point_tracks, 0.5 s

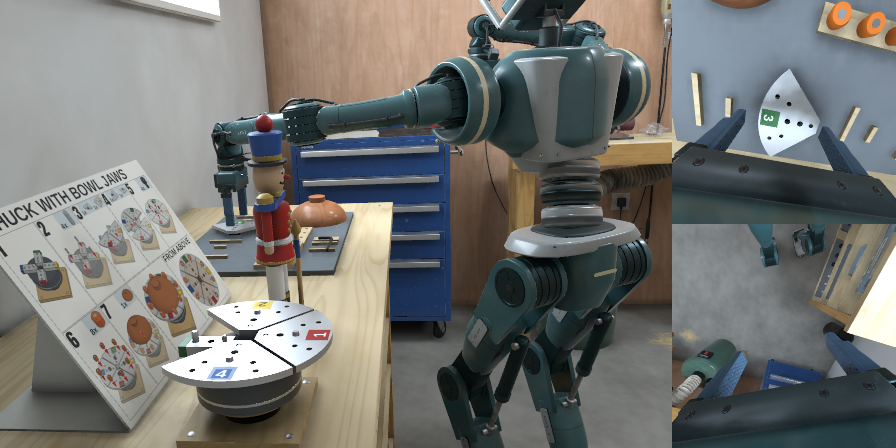R 412 -345 1638, 6 96 26, -91 15 -37, 110. L -254 -21 1471, 6 97 25, -13 26 -96, 102. Base. Camera 403, -6 -96 -26
0: (479.4, 58.8, 1.606)
1: (497.4, 100.7, 1.662)
2: (460.1, 104.2, 1.613)
10: (231.1, 168.6, 1.440)
11: (228.7, 221.0, 1.412)
12: (242.8, 209.2, 1.529)
base: (0.000, 0.000, 0.000)

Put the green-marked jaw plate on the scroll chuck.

10: (230.2, 175.9, 1.436)
11: (228.3, 228.6, 1.408)
12: (241.6, 216.2, 1.525)
